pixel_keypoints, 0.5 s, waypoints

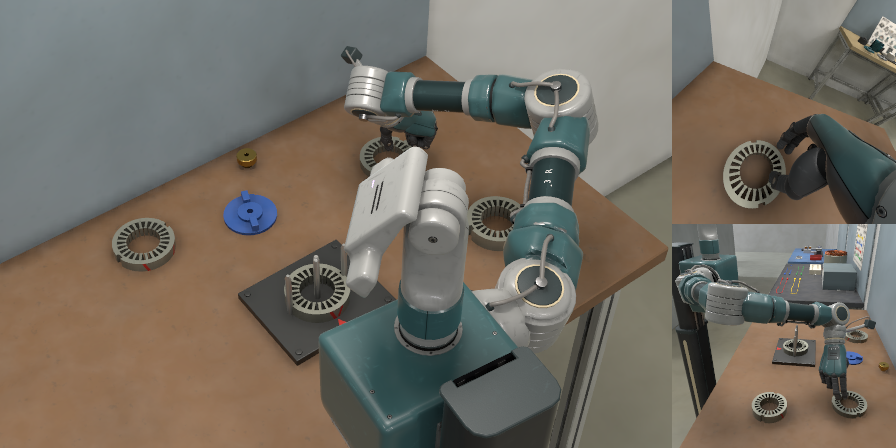R 118 -148 1985, -12 53 84, 91 -29 31, 33, tips 15 23 124, 23 70 125, 6 71 125, -10 40 66, -22 39 60. Base. Camera 1420, -1 -68 -73

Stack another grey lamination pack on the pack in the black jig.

R579305521559378520587370516t500500500m500500500r500500500l500500500 B500500500
